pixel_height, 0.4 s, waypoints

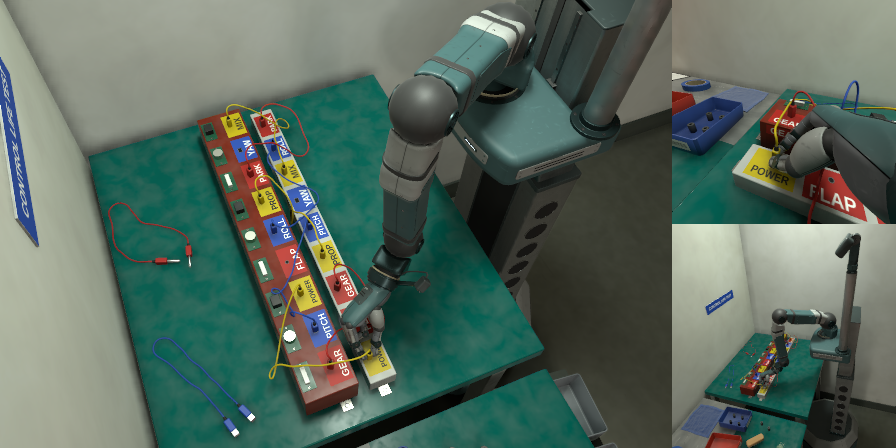R 63 1171 475, 16 80 -58, -93 -7 -36, 0, tips 16 36 125, 16 55 126, 6 45 63. Base. Camera 1226, 0 83 55, 100 0 0

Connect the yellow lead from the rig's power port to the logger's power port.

R367351055501500500500t502527488i505473487m500500501 B500500500
